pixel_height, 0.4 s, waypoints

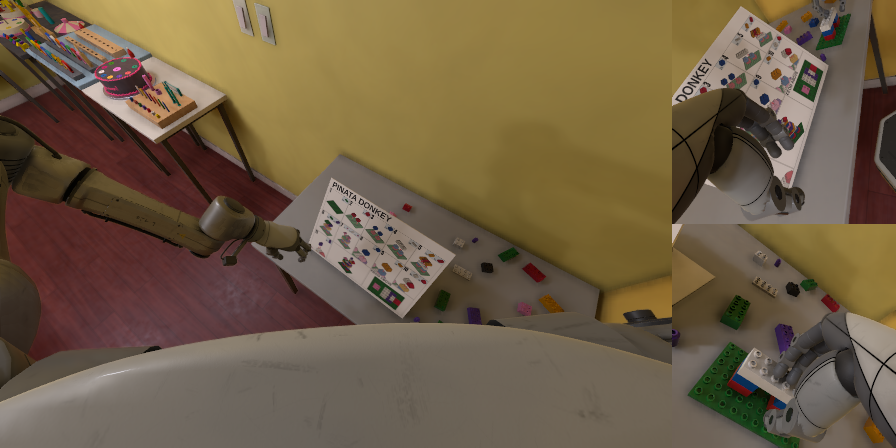R 357 774 15, 2 100 3, 65 -3 76, 35, tips 14 23 134, 25 74 135, 6 75 133, -11 44 71. L -131 655 267, 0 100 0, -100 0 -7, 42, tips 14 -22 134, 26 -80 135, 7 -80 135, -11 -43 71. Base. Camera 852, 0 87 50, 100 0 0

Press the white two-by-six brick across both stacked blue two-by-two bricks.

R466352100497500502509t500500500i501510502m501508505r500500500 L290255198500501501501t500500500i500500500m500500500r500500499 B500500500
